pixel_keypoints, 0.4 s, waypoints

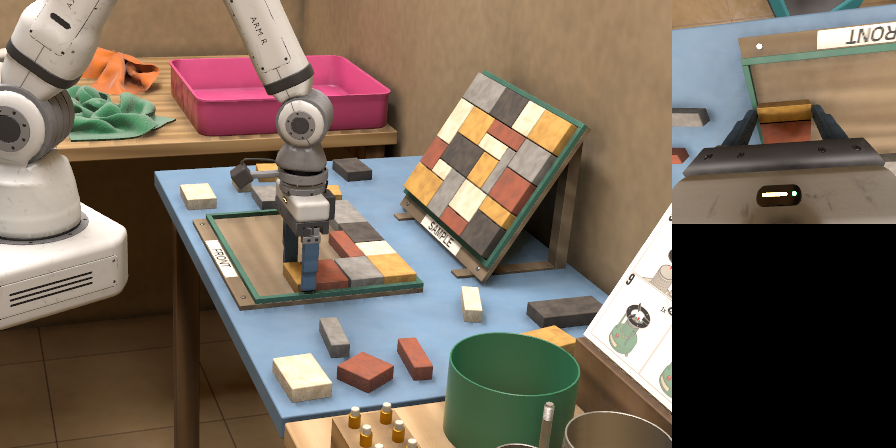R -53 63 1530, -5 93 37, -31 -37 88, 81. Camera 661, 5 -93 -37

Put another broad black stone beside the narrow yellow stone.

R475392529483529527461488530
